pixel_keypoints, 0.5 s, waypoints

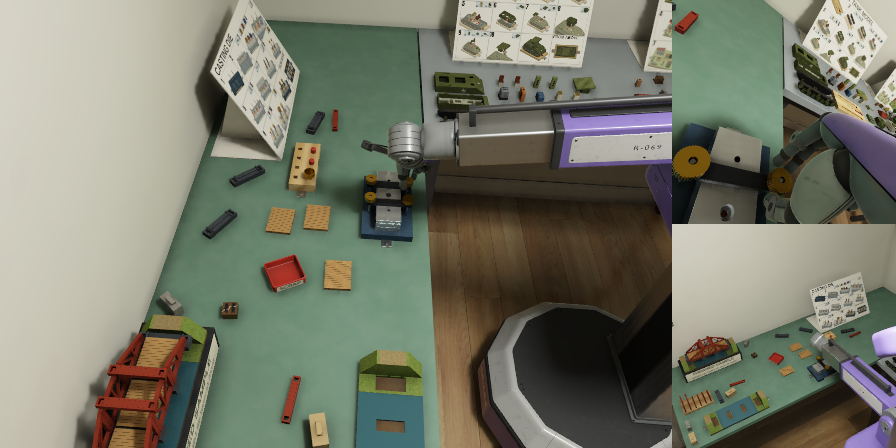R 171 -105 1296, -2 67 74, 46 -65 60, 27, tips 14 26 122, 24 68 123, 6 69 122, -8 28 65, -17 31 56. Base. Camera 975, 2 -66 -75

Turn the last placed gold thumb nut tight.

R577376499579443500562424499t501499500i500502500m500501500r499502509l500501509 B500500500
